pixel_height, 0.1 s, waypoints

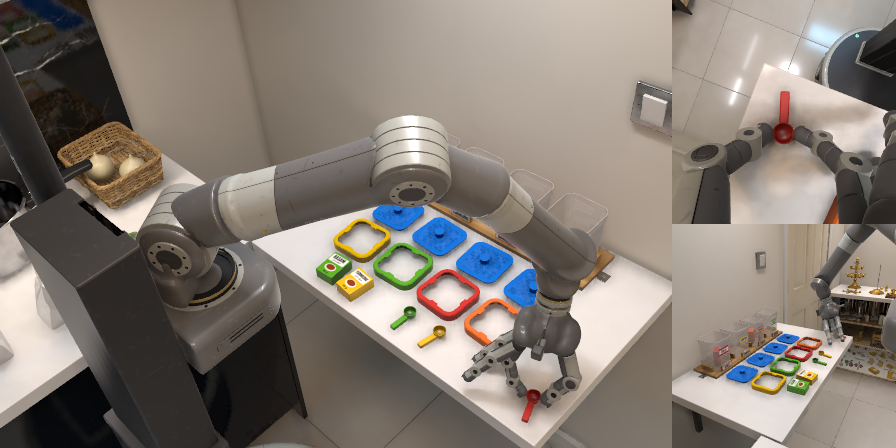R 232 1168 788, -17 94 -30, -88 0 47, 24, tips 0 -25 176, 30 116 164, 0 22 178, -30 117 163. Camera 1193, -8 67 74, 99 11 0

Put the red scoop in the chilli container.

R533389026500500500486t500501500i500498501m500496499r500497502
